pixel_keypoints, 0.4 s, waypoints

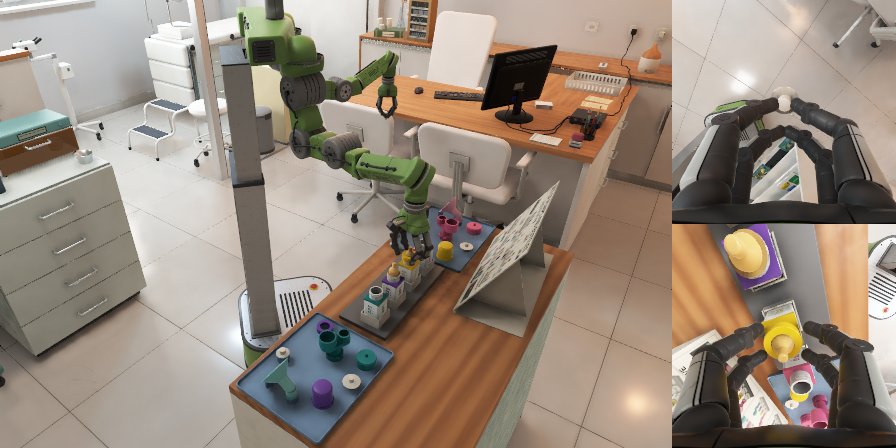R 211 85 1381, 0 84 55, -59 -44 68, 42, tips 19 -29 147, 18 29 147, -18 29 147, -18 -29 146. L 243 -531 2333, 1 84 55, 100 1 -3, 10, tips 19 13 146, 18 -13 146, -18 -4 146, -18 7 146. Base. Camera 952, -1 -84 -55

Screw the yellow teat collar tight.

R576490500579550502566536498t500505500i500495500m500495500r500504500 L550298500551335500547335500t500490496i502515493m500515493r500487494 B500500500
